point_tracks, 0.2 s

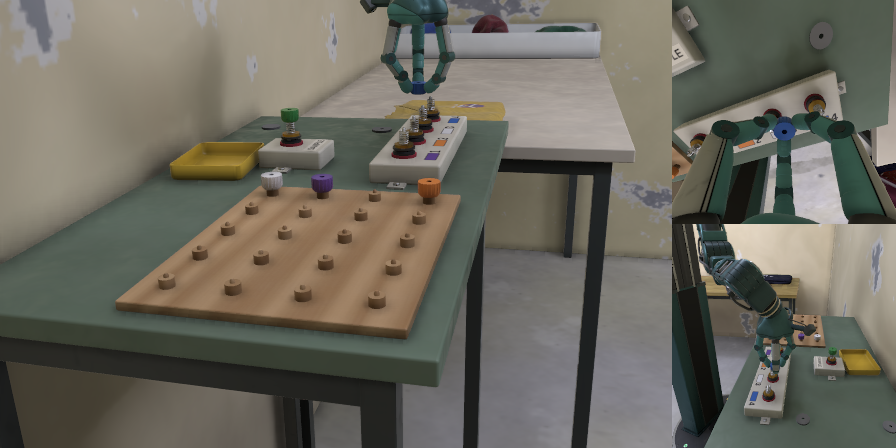R 129 -222 1161, 4 94 34, 91 -17 37, 22, tips 0 -18 152, 17 10 152, -17 10 152. Base. Camera 292, -4 -94 -34
0: (416.9, 2.1, 1.121)
1: (405.4, 82.9, 1.153)
2: (428.5, 80.3, 1.169)
3: (0.000, -0.018, 0.152)
4: (0.017, 0.010, 0.152)
5: (-0.017, 0.010, 0.152)
base: (0.000, 0.000, 0.000)

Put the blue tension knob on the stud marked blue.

0: (425.7, 0.6, 1.149)
1: (417.8, 78.9, 1.186)
2: (433.0, 77.5, 1.193)
3: (0.000, -0.014, 0.151)
4: (0.010, 0.006, 0.149)
5: (-0.010, 0.006, 0.149)
